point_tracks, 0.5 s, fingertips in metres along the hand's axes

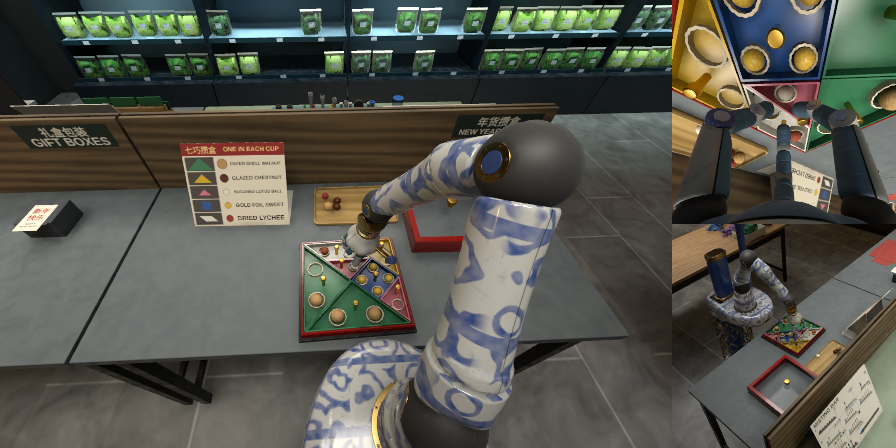R 55 94 810, -15 53 83, -95 17 -28, 25, tips 0 -22 146, 17 10 146, -18 10 146. Base. Camera 750, 0 -65 -76
0: (363.7, 234.9, 0.711)
1: (361.1, 253.9, 0.817)
2: (346.7, 256.9, 0.804)
3 thumb: (0.000, -0.022, 0.146)
4 index: (0.017, 0.010, 0.146)
5 middle: (-0.018, 0.010, 0.146)
base: (0.000, 0.000, 0.000)

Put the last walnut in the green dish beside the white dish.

0: (365.3, 197.4, 0.774)
1: (364.0, 219.9, 0.880)
2: (349.9, 223.2, 0.866)
3 thumb: (0.000, -0.023, 0.147)
4 index: (0.020, 0.011, 0.147)
5 middle: (-0.020, 0.011, 0.147)
